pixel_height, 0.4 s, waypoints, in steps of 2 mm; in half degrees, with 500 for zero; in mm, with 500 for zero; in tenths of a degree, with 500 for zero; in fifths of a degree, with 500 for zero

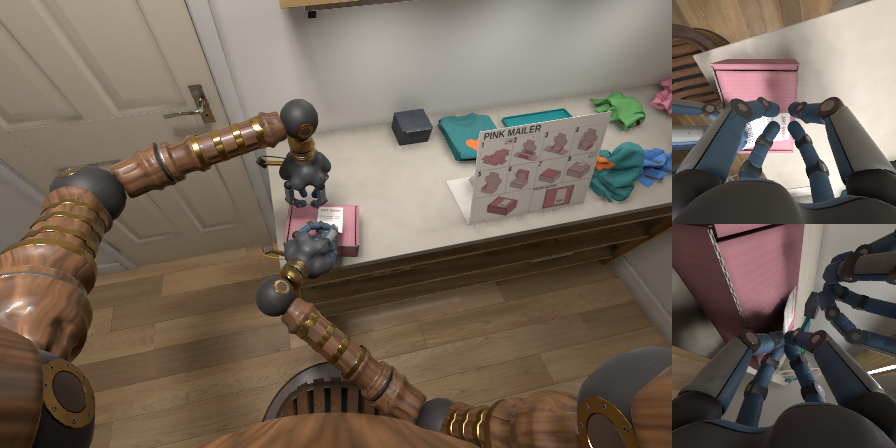R -21 754 443, 37 44 82, 67 -74 9, 2, tips 0 -10 179, 11 0 179, 0 11 179, -11 0 179. L -78 720 538, 0 100 2, -68 -1 73, 25, tips 0 22 179, 22 0 179, 0 -22 179, -22 0 179. Base. Head 0 58. Camera 1679, 0 85 53, 100 0 0

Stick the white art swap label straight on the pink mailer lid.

R327231462500500500498t500509495i486500492m500487493r516500490 L321202472500500500501t500500500i500500500m500500499r500500500 B500500500
